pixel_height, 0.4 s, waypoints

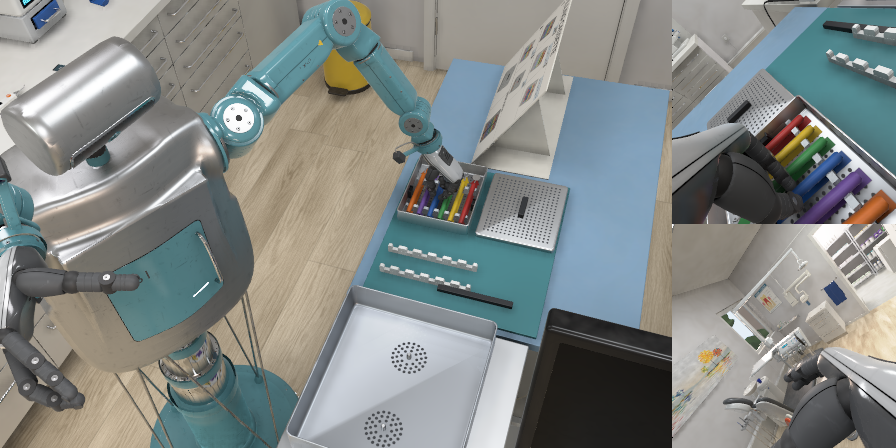R -271 527 344, 95 10 -30, -31 11 -94, 96, tips 15 -12 123, 21 106 124, 4 106 125. L 136 1196 1129, -20 98 7, -91 -21 35, 0, tips 14 -36 124, 16 -56 126, 6 -44 74. Base. Camera 1233, -7 75 66, 100 9 0

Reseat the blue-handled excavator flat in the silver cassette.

R098334706500500500500 L437193036500500500500t500497499i499500500m500500501 B500500500
